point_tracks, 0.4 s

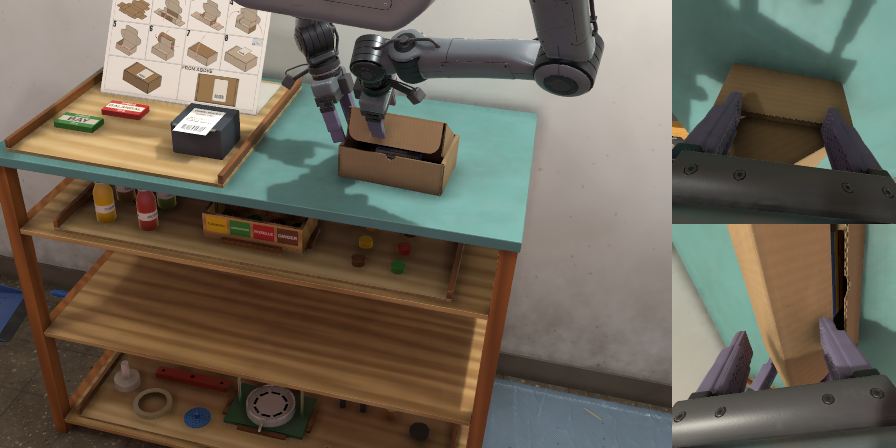R 99 -223 1648, 17 39 90, -29 90 -34, 70. L 21 -210 1729, 32 85 42, 33 -51 79, 83. Base. Camera 860, 2 -83 -55
0: (375.7, 83.6, 1.539)
1: (388.4, 97.2, 1.663)
2: (376.6, 134.1, 1.633)
10: (326.8, 75.2, 1.679)
11: (352.0, 116.7, 1.770)
12: (336.6, 136.5, 1.689)
base: (0.000, 0.000, 0.000)

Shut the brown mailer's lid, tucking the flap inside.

0: (374.8, 91.6, 1.543)
1: (385.6, 110.9, 1.661)
2: (378.2, 134.4, 1.642)
10: (326.2, 80.4, 1.679)
11: (350.5, 122.0, 1.771)
12: (335.0, 141.8, 1.689)
